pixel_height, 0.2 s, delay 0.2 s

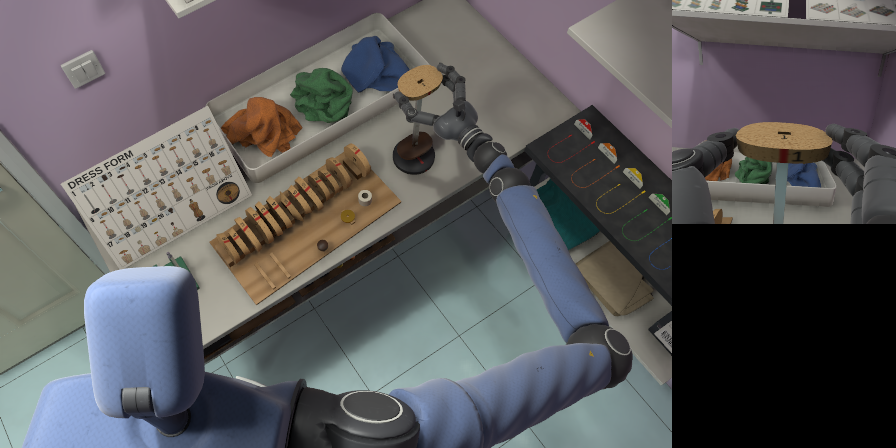R 144 1333 1058, -55 1 83, 83 0 55, 103, tips 0 -66 177, 15 64 177, -15 55 178. Base. Camera 1668, -5 89 45, 100 5 0

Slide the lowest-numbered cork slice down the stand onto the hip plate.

R421087325500500500486t500506500i500490500m500498500
